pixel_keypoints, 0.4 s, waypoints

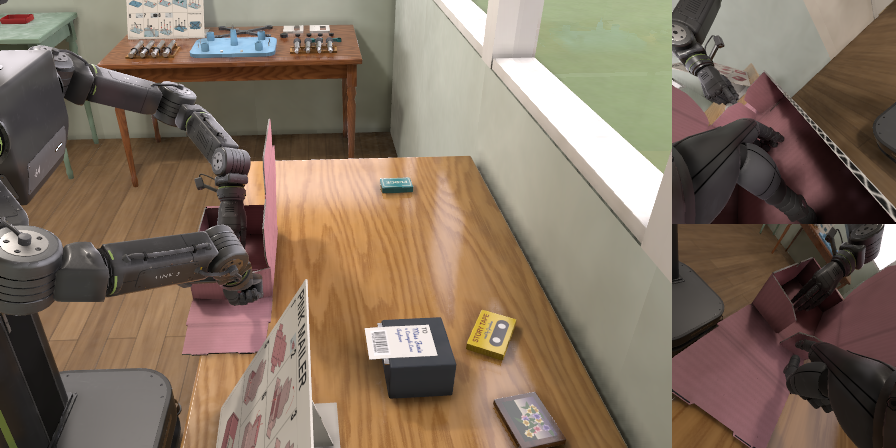R -176 174 1126, 13 92 37, -1 -37 93, 0, tips 22 70 73, 20 118 85, 4 34 54, -9 32 49, -20 31 46. L -245 61 1365, 1 86 51, -5 -51 86, 81, tips 13 10 103, 18 -88 105, 3 -90 106, -10 -90 102, -23 -88 85. Base. Camera 1567, -1 -85 -53

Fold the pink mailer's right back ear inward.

R385531541399614547403606545t500500500i502501499m500500500r500500500l499500500 L387474501395523502390561503t500499500i500498500m499500501r500500500l500500500 B500500500
